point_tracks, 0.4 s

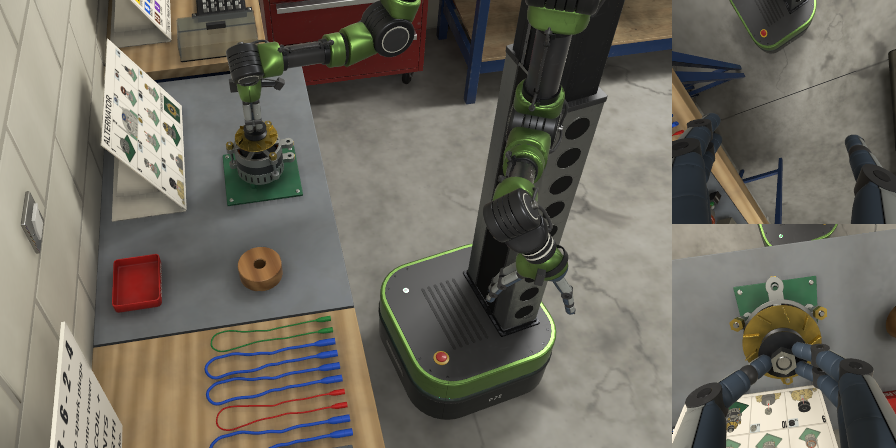R -205 -255 1867, 3 68 73, 12 72 -68, 22, tips 0 -21 144, 12 17 146, -12 19 147. L 372 144 1421, 3 65 76, 96 19 -20, 126, tips 0 75 145, 12 -74 147, -12 -74 147. Base. Camera 1439, -3 -65 -76
0: (247.8, 81.9, 1.779)
1: (252.8, 115.9, 1.881)
2: (253.7, 126.5, 1.853)
3: (0.000, -0.021, 0.144)
4: (0.012, 0.017, 0.146)
5: (-0.012, 0.019, 0.147)
10: (541.4, 260.1, 1.330)
11: (568.9, 306.8, 1.406)
12: (491.4, 290.5, 1.435)
13: (0.000, 0.075, 0.145)
14: (0.012, -0.074, 0.147)
15: (-0.012, -0.074, 0.147)
base: (0.000, 0.000, 0.000)

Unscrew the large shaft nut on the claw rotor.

0: (247.9, 81.3, 1.779)
1: (254.1, 116.6, 1.877)
2: (252.2, 124.2, 1.857)
3: (0.000, -0.014, 0.143)
4: (0.012, 0.010, 0.144)
5: (-0.012, 0.009, 0.144)
10: (541.4, 260.3, 1.329)
11: (568.9, 307.0, 1.406)
12: (491.4, 290.6, 1.435)
